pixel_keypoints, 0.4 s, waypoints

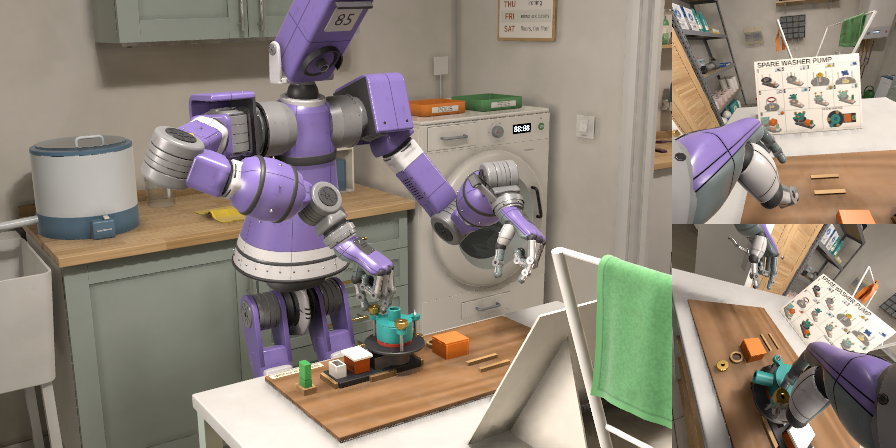R 73 156 1603, 3 97 24, 89 9 -45, 10, tips 14 30 124, 16 65 125, 7 44 63, -10 42 56. L 344 98 1640, -31 94 -11, -71 -16 69, 23, tips 15 -20 125, 15 -73 126, 7 -43 74, -10 -40 66. Base. Camera 665, -3 -97 -24

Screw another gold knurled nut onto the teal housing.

R536530499535617501538622497t504510498i501489497m500501499r500501500 L690487500661569501683577499t500500500i500500500m500500500r500500499
